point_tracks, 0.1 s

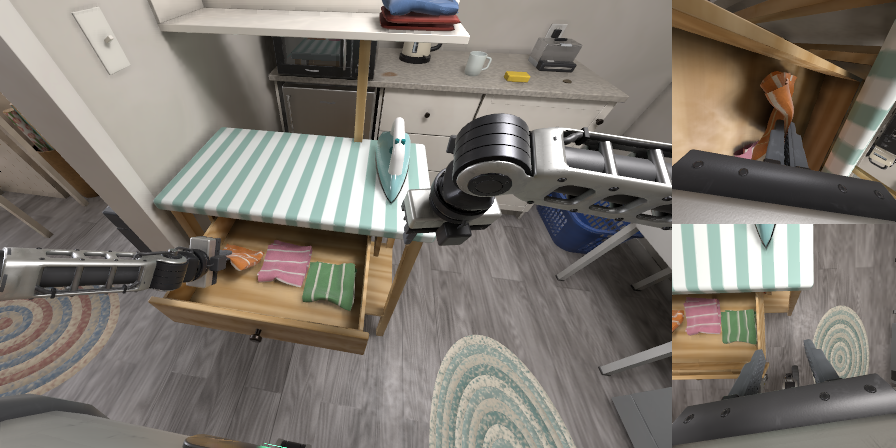R 156 20 432, 4 40 91, 100 -6 -2, 54. L -299 85 683, 11 -2 99, 12 -99 -3, 3. Base. Head 9 49. Camera 1355, 0 -66 -75
0: (453.0, 200.9, 0.322)
1: (404.2, 235.9, 0.432)
2: (447.6, 233.4, 0.431)
10: (196.4, 262.0, 0.564)
11: (225.8, 250.1, 0.683)
12: (224.9, 258.4, 0.684)
base: (0.000, 0.000, 0.000)
head: (0.151, 0.850)

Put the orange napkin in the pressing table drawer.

0: (453.0, 200.8, 0.322)
1: (404.1, 235.8, 0.432)
2: (447.6, 233.3, 0.431)
10: (196.4, 264.3, 0.565)
11: (225.6, 254.3, 0.684)
12: (224.4, 263.1, 0.684)
